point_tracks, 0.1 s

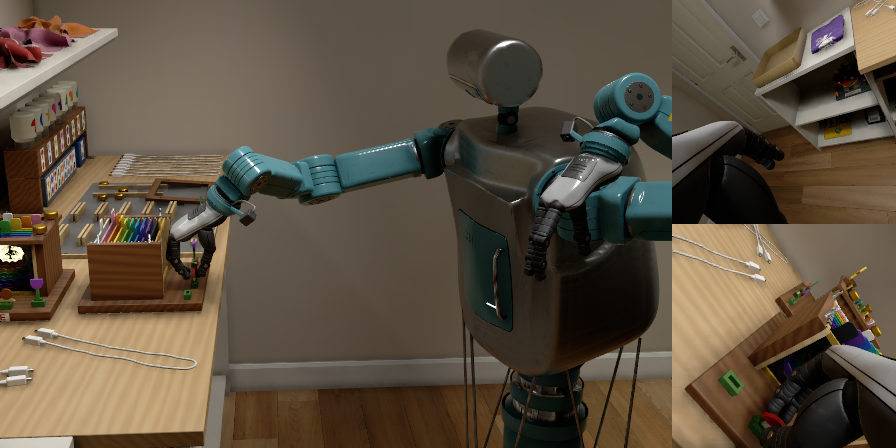R -266 86 1685, -2 88 47, -100 2 -9, 13, tips 15 33 125, 24 60 125, 7 61 125. L 295 44 1188, 0 95 30, 73 -20 65, 96, tips 15 12 123, 21 -106 124, 4 -106 125. Base. Camera 638, 1 -96 -30
0: (188.8, 212.2, 1.628)
1: (201.5, 269.0, 1.686)
2: (183.6, 269.5, 1.683)
3: (0.015, 0.033, 0.125)
4: (0.024, 0.060, 0.125)
5: (0.007, 0.061, 0.125)
10: (566.6, 167.7, 1.152)
11: (583.5, 246.9, 1.226)
12: (533.4, 266.8, 1.150)
13: (0.015, 0.012, 0.123)
14: (0.021, -0.106, 0.124)
15: (0.004, -0.106, 0.125)
base: (0.000, 0.000, 0.000)

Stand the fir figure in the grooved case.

0: (188.6, 207.4, 1.625)
1: (201.3, 264.4, 1.683)
2: (183.4, 264.9, 1.681)
3: (0.015, 0.032, 0.125)
10: (566.7, 167.9, 1.152)
11: (583.6, 247.0, 1.226)
12: (533.5, 266.9, 1.150)
